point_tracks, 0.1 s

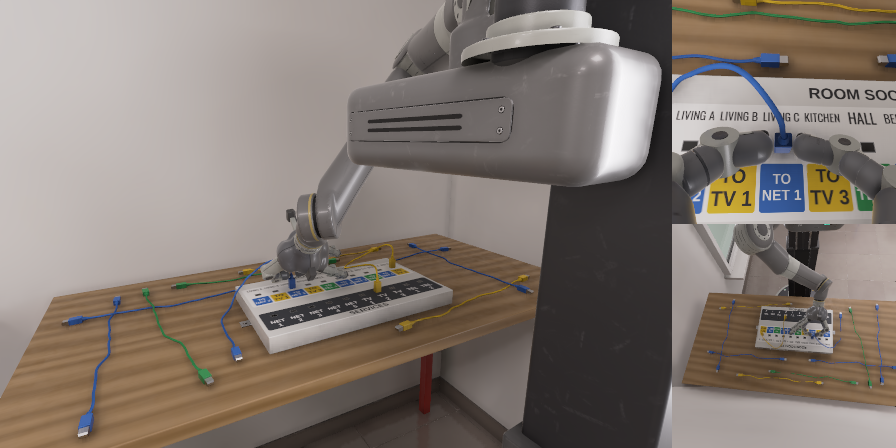R -107 125 917, -28 50 82, 91 -14 40, 14, tips 0 -21 157, 30 127 155, 0 17 160, -30 126 156. Base. Camera 404, -1 -97 -23
0: (301.3, 252.7, 0.819)
1: (284.3, 275.4, 0.910)
2: (297.7, 272.7, 0.924)
3: (0.000, -0.021, 0.157)
4: (0.030, 0.127, 0.155)
5: (0.000, 0.017, 0.160)
6: (-0.030, 0.126, 0.156)
base: (0.000, 0.000, 0.000)

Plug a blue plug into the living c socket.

0: (295.0, 238.2, 0.794)
1: (277.7, 264.1, 0.884)
2: (294.7, 261.0, 0.899)
3: (0.000, -0.023, 0.157)
4: (0.030, 0.125, 0.156)
5: (0.000, 0.022, 0.160)
6: (-0.030, 0.125, 0.157)
